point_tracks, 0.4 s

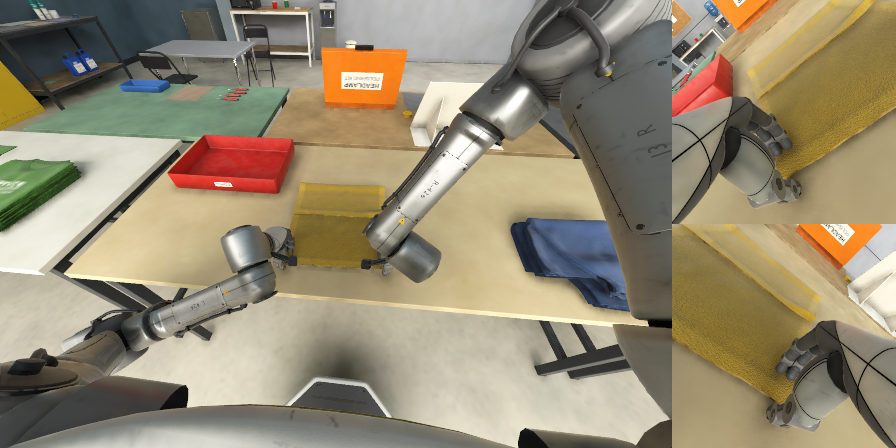R 138 110 647, 1 65 76, 6 -76 64, 40, tips 14 22 135, 25 78 136, 6 79 135, -11 79 131. L -147 98 658, 0 65 76, -10 76 -65, 40, tips 14 -23 134, 25 -78 136, 7 -79 135, -11 -79 131. Base. Head 6 49. Camera 577, 0 -66 -75
0: (390.3, 236.3, 0.555)
1: (383.5, 270.6, 0.627)
2: (381.9, 252.5, 0.666)
3: (0.014, 0.022, 0.135)
4: (0.025, 0.078, 0.136)
5: (0.006, 0.079, 0.135)
6: (-0.011, 0.079, 0.131)
10: (276.8, 230.8, 0.567)
11: (282.3, 265.2, 0.638)
12: (287.2, 247.9, 0.677)
13: (0.014, -0.023, 0.134)
14: (0.025, -0.078, 0.136)
15: (0.007, -0.079, 0.135)
16: (-0.011, -0.079, 0.131)
base: (0.000, 0.000, 0.000)
head: (0.098, 0.850)

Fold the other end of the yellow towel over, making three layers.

0: (390.1, 236.7, 0.559)
1: (383.2, 268.8, 0.635)
2: (381.9, 254.3, 0.666)
3: (0.015, 0.028, 0.135)
4: (0.025, 0.071, 0.136)
5: (0.006, 0.073, 0.136)
6: (-0.011, 0.074, 0.131)
10: (277.2, 231.6, 0.571)
11: (283.1, 263.8, 0.647)
12: (287.1, 249.7, 0.678)
13: (0.015, -0.029, 0.134)
14: (0.025, -0.072, 0.136)
15: (0.006, -0.073, 0.135)
16: (-0.011, -0.074, 0.131)
